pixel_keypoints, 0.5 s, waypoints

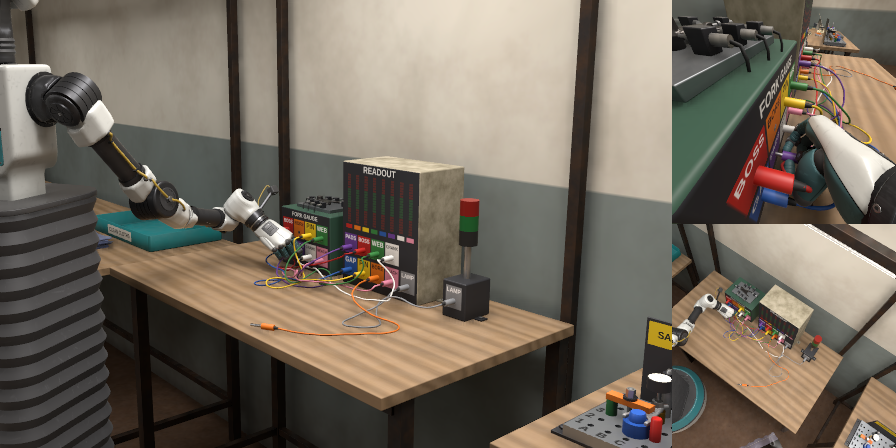R -114 97 2196, 45 75 48, 58 16 -80, 0, tips 9 38 103, 18 58 108, 6 45 62, -10 44 55, -22 42 51. Base. Camera 1435, 0 -98 -21

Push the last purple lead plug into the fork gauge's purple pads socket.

R441500502460546503464548503t511521488i506475483m500500500r500499501l501500500 B500500500
